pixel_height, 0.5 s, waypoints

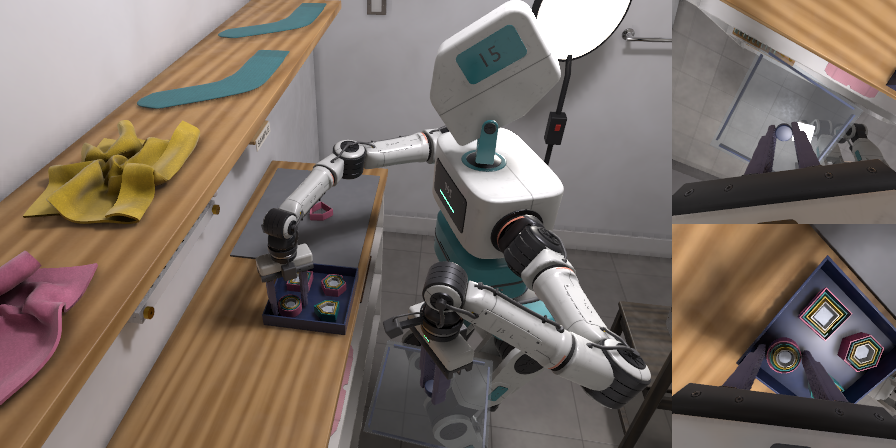R -149 960 938, 0 100 0, 93 0 37, 68. L 152 817 576, 1 100 0, -41 0 91, 29. Base. Camera 985, -2 60 80, 100 3 0

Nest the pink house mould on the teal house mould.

R290283070500509500499 L432387169500500500490
